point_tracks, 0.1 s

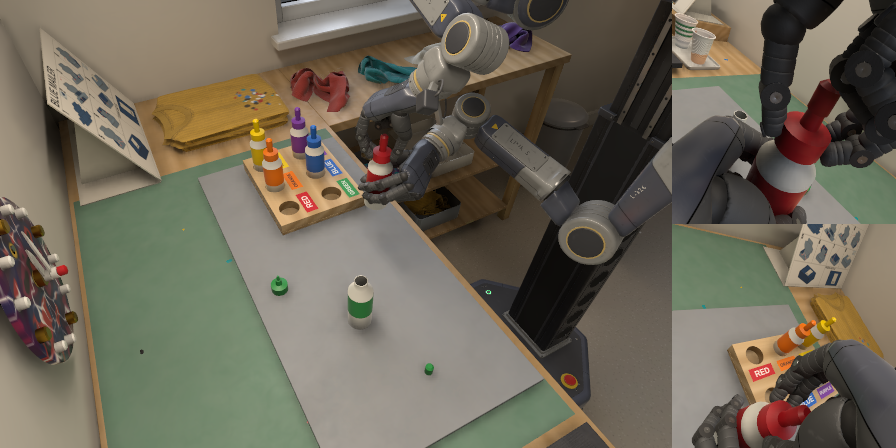R 80 -125 784, 1 68 73, -90 -31 30, 24, tips 13 26 124, 24 65 124, 6 65 125, -10 43 56, -22 42 50. L 58 -72 839, -88 31 36, 6 -68 73, 16, tips 15 -29 123, 23 -57 124, 6 -62 125, -10 -44 56, -22 -42 51. Base. Camera 731, -1 -70 -71
0: (385.9, 88.8, 0.696)
1: (392.9, 154.3, 0.777)
2: (369.4, 147.6, 0.790)
3: (0.013, 0.026, 0.124)
4: (0.024, 0.065, 0.124)
5: (0.006, 0.065, 0.125)
6: (-0.010, 0.043, 0.056)
7: (-0.022, 0.042, 0.050)
10: (427.6, 161.1, 0.795)
11: (366.1, 178.6, 0.852)
12: (365.9, 190.5, 0.826)
13: (0.015, -0.029, 0.123)
14: (0.023, -0.057, 0.124)
15: (0.006, -0.062, 0.125)
16: (-0.010, -0.044, 0.056)
17: (-0.022, -0.042, 0.051)
base: (0.000, 0.000, 0.000)

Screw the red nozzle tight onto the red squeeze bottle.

0: (385.3, 90.4, 0.696)
1: (387.5, 156.2, 0.776)
2: (375.3, 148.8, 0.791)
3: (0.019, 0.058, 0.113)
4: (0.021, 0.051, 0.119)
5: (0.005, 0.050, 0.118)
10: (425.8, 152.4, 0.808)
11: (365.7, 181.1, 0.842)
12: (368.3, 188.0, 0.826)
13: (0.016, -0.042, 0.119)
14: (0.022, -0.050, 0.122)
15: (0.005, -0.057, 0.122)
16: (-0.011, -0.044, 0.055)
